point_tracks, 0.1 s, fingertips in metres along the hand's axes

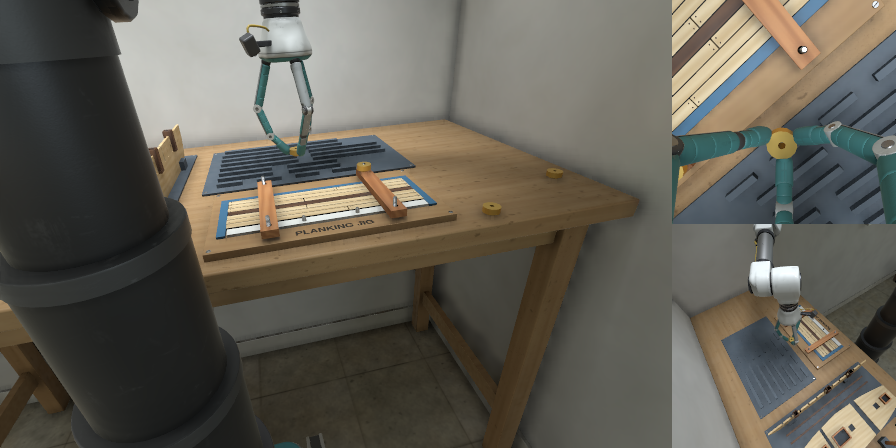R -73 -139 622, 5 87 49, -52 -39 76, 19, tips 0 -18 199, 13 7 199, -13 8 199. Base. Camera 1070, -6 -87 -49
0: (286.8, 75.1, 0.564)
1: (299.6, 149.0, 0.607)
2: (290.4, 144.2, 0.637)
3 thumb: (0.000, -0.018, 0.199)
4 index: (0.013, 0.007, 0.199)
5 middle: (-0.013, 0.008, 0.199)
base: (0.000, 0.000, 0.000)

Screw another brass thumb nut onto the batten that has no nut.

0: (256.2, 80.2, 0.523)
1: (272.4, 157.4, 0.574)
2: (263.5, 154.9, 0.589)
3 thumb: (0.000, -0.008, 0.195)
4 index: (0.000, -0.001, 0.193)
5 middle: (0.002, -0.001, 0.194)
